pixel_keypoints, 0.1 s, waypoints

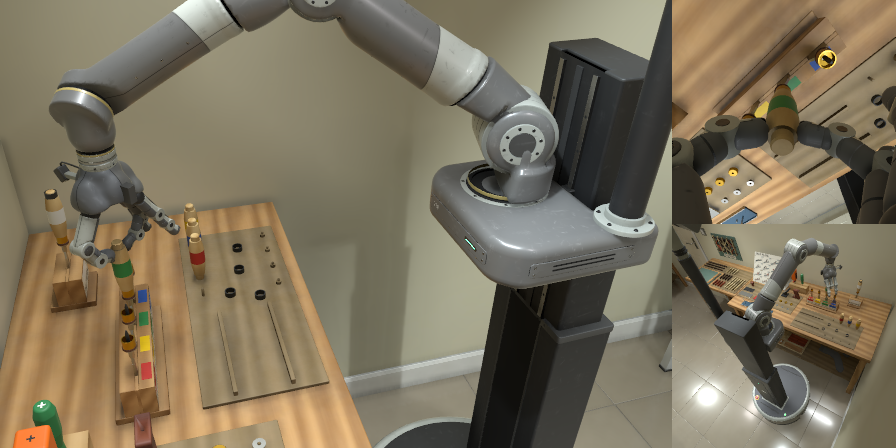R -380 50 1112, 0 84 54, 48 -47 74, 22, tips 0 -25 158, 30 95 176, 0 20 161, -30 107 171. Base. Camera 1721, 1 -84 -54

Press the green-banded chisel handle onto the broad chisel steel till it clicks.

R272453500274551498293531501t500497500i500500500m500502500r500501499 B500500500
